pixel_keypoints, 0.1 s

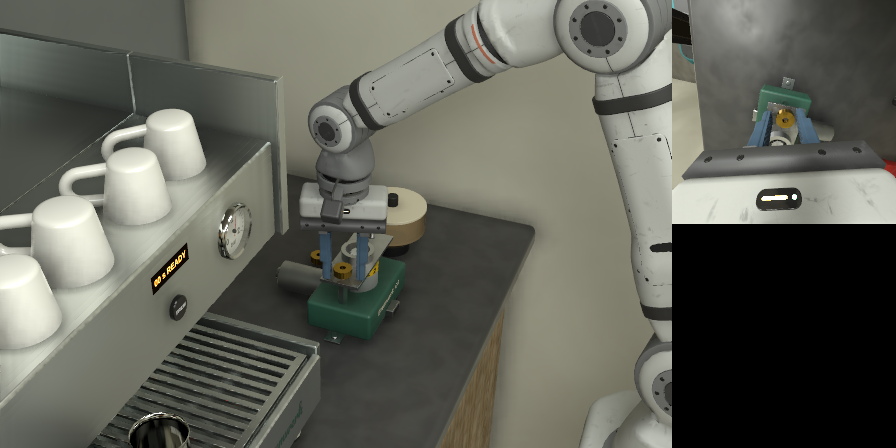R 11 60 1318, 0 84 54, -100 -4 7, 34. Base. Camera 864, 0 -84 -54

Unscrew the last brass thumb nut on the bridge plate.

R506451500523574492490556508 B500500500
